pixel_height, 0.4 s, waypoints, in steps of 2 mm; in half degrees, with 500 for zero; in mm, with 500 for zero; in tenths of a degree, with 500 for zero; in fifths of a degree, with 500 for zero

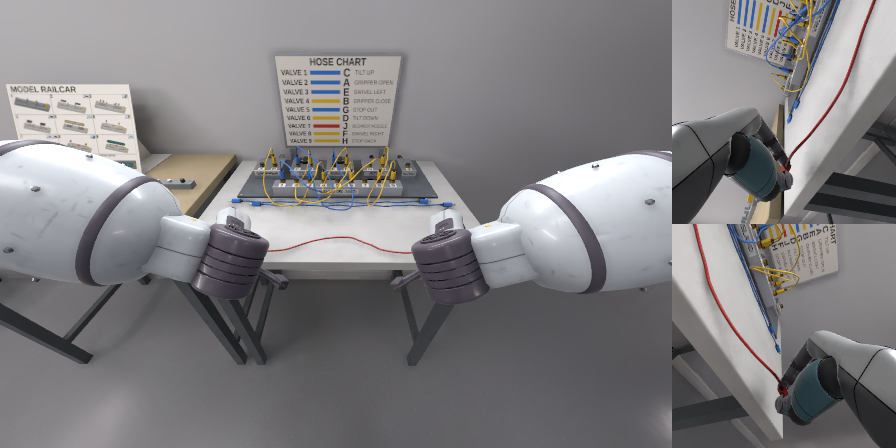R 291 378 366, 68 70 22, 1 -31 95, 0, tips 20 45 152, 26 71 154, 8 55 80. L -274 376 367, -66 72 21, 0 28 -96, 0, tips 20 -45 152, 25 -72 154, 9 -55 78. Base. Head 0 40. Camera 1271, 0 64 77, 100 0 0

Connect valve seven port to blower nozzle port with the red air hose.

R454214470494493531501t505521493i502480492m500500500 L244218470489511470500t505480493i503519492m500500500 B500500500
